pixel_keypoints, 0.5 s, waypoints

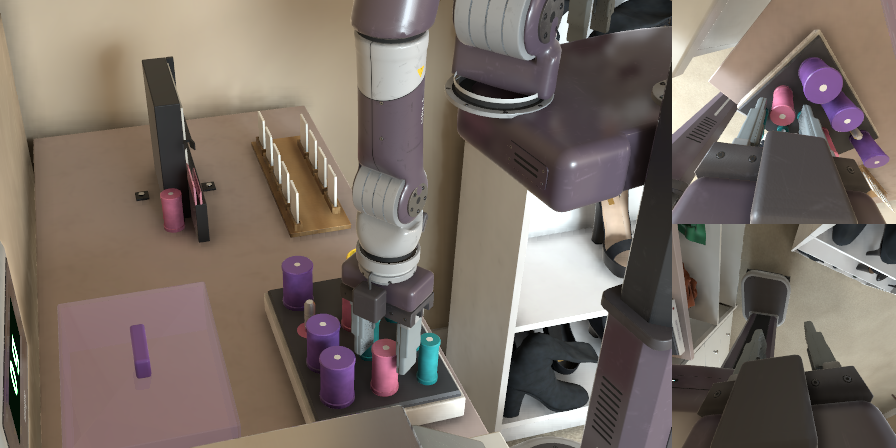R 381 -294 1411, 1 84 55, 69 -40 60, 56. L 58 148 1103, 1 83 56, -81 -33 48, 48. Base. Camera 1616, 0 -83 -56

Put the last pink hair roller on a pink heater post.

R762114500736219500763198500 L542524492520629496562669489 B500500500
